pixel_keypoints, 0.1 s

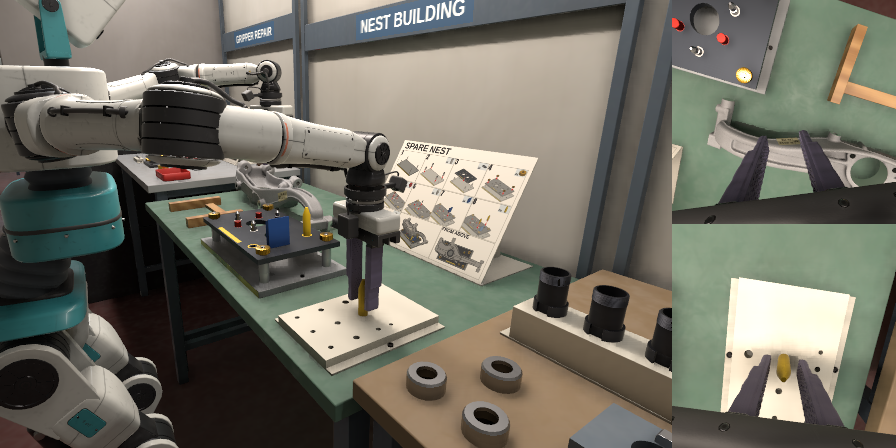R 48 131 756, 0 95 30, 56 25 -79, 38. L -191 -191 1296, 0 95 30, -85 -16 50, 44. Base. Camera 384, 0 -95 -30

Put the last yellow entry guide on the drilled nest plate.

R527513500522605481529611520 B500500500
